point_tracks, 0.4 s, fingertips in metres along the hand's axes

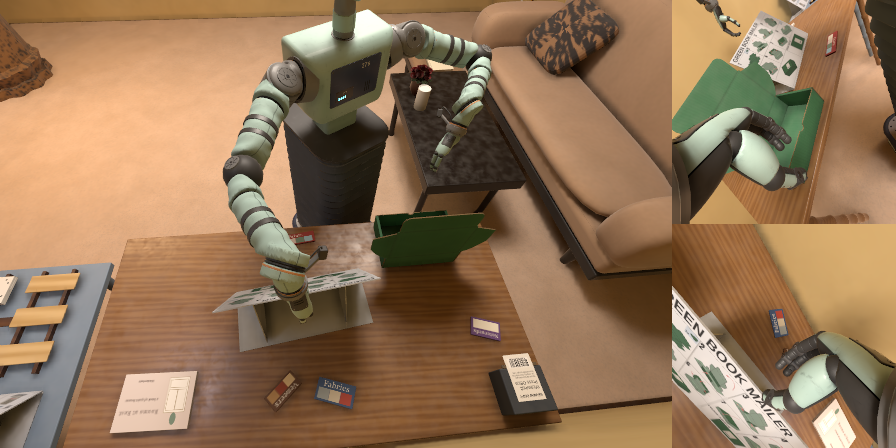R -81 174 719, -17 7 98, 27 96 -2, 30, tips 13 18 104, 18 60 105, 3 61 105. L 351 -211 1085, -2 55 84, 53 -70 47, 35, tips 13 -15 104, 18 -63 105, 4 -63 105. Base. Camera 1769, 2 -54 -84
0: (304.0, 308.2, 0.601)
1: (297.3, 287.6, 0.720)
2: (303.1, 308.2, 0.719)
3 thumb: (0.013, 0.018, 0.104)
4 index: (0.018, 0.060, 0.105)
5 middle: (0.003, 0.061, 0.105)
10: (445.8, 136.3, 0.985)
11: (437.9, 158.3, 1.098)
12: (432.0, 167.8, 1.072)
13 thumb: (0.013, -0.015, 0.104)
14 index: (0.018, -0.063, 0.105)
15 middle: (0.004, -0.063, 0.105)
base: (0.000, 0.000, 0.000)

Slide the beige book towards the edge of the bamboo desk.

0: (308.9, 293.3, 0.612)
1: (298.8, 279.2, 0.730)
2: (307.7, 298.3, 0.728)
14 index: (0.018, -0.062, 0.105)
